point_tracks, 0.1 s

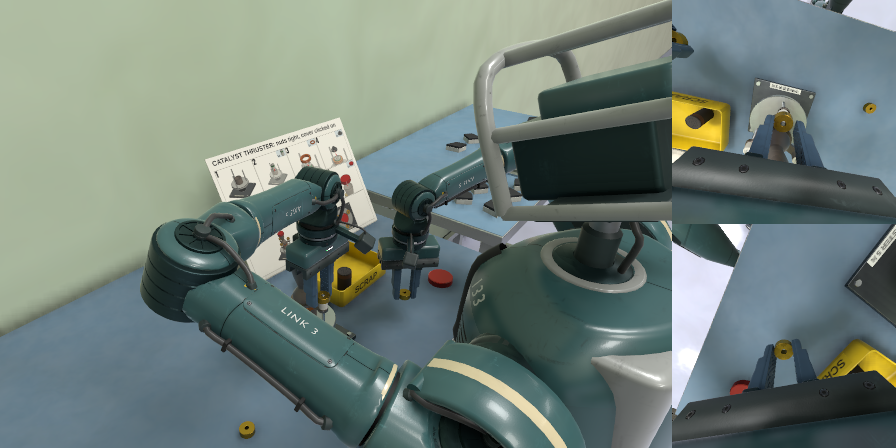R 139 138 976, -1 87 50, -99 5 -10, 23. L -30 124 849, 0 86 51, -63 39 -67, 28. Base. Camera 672, 0 -86 -50
0: (408.3, 240.6, 0.916)
1: (413.9, 290.1, 0.978)
2: (392.9, 291.4, 0.974)
10: (317.1, 235.8, 0.788)
11: (309.1, 300.2, 0.833)
12: (326.7, 286.9, 0.865)
base: (0.000, 0.000, 0.000)

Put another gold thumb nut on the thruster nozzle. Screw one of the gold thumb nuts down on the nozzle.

0: (409.3, 223.7, 0.902)
1: (412.6, 274.2, 0.966)
2: (397.1, 277.0, 0.958)
10: (328.3, 238.6, 0.779)
11: (319.4, 303.6, 0.823)
12: (336.7, 290.4, 0.855)
